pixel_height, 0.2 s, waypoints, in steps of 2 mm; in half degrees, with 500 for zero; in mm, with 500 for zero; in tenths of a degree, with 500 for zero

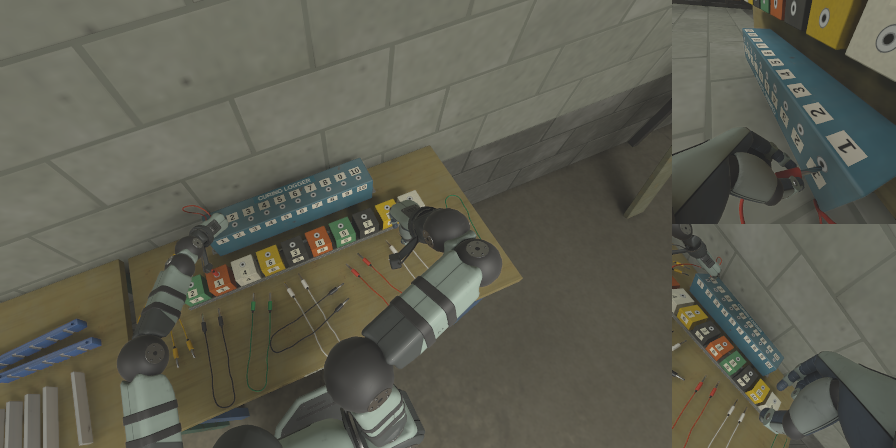R 92 681 330, 0 100 0, -38 0 93, 15, tips 13 20 104, 12 59 106, 5 36 62, -8 34 55. L -441 959 510, -48 72 50, -75 -4 -67, 2, tips 12 -28 105, 16 -49 106, 6 -38 53, -8 -36 47. Base. Camera 1915, -6 89 46, 100 6 0

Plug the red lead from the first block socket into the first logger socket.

R398231617500500500499t499500501i500500500m500500500r500500500 L214223479499500500498t502482494i501518493m500500500r500500500 B500500500
